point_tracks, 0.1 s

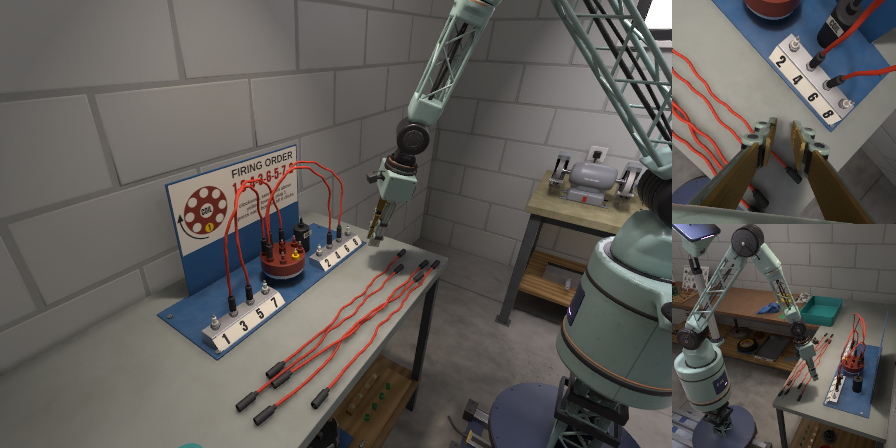R 121 39 1114, -24 81 54, -6 -57 82, 27. Base. Camera 661, 2 -88 -47
0: (385.3, 203.4, 1.049)
1: (374.5, 239.7, 1.095)
2: (372.3, 230.9, 1.133)
base: (0.000, 0.000, 0.000)

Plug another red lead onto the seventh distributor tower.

0: (382.8, 204.3, 1.048)
1: (378.9, 240.7, 1.099)
2: (374.3, 231.6, 1.136)
